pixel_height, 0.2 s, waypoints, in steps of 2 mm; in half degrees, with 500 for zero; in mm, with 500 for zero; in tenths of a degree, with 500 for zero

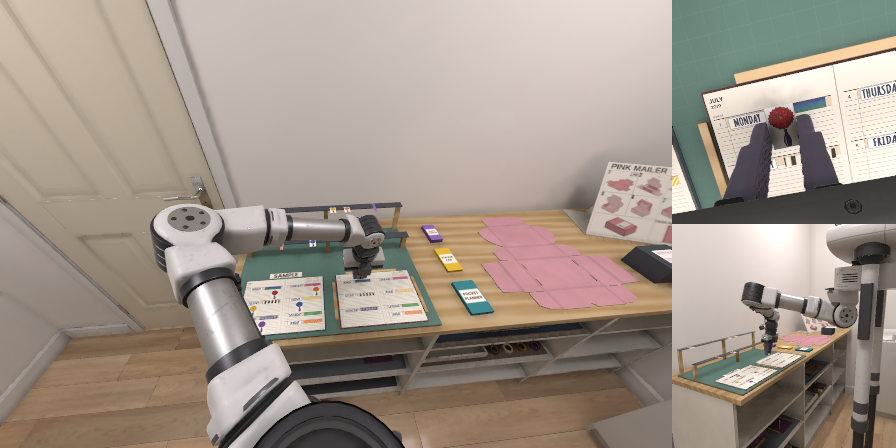R 76 573 457, -1 98 20, 100 -1 9, 22. Base. Camera 1477, 0 63 78, 100 0 0

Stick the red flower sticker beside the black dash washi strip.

R366282442500500500499 B500500500
